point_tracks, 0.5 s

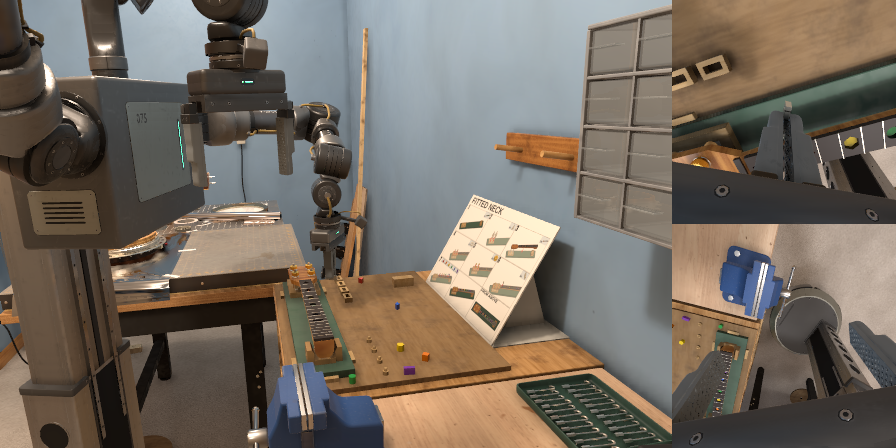R -115 -67 618, 4 97 24, -78 18 -60, 110. L -14 124 1251, 5 97 23, -36 23 -90, 4. Base. Camera 1417, -4 -97 -23
0: (235.9, 70.4, 0.590)
1: (287.5, 164.2, 0.657)
2: (195.2, 175.8, 0.579)
10: (326.9, 226.1, 1.224)
11: (327.9, 273.1, 1.241)
12: (331.3, 270.1, 1.262)
base: (0.000, 0.000, 0.000)

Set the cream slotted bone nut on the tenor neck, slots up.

0: (235.7, 70.3, 0.590)
1: (287.3, 164.0, 0.657)
2: (195.1, 175.6, 0.580)
10: (301.6, 224.3, 1.277)
11: (304.7, 269.2, 1.296)
12: (304.2, 266.8, 1.315)
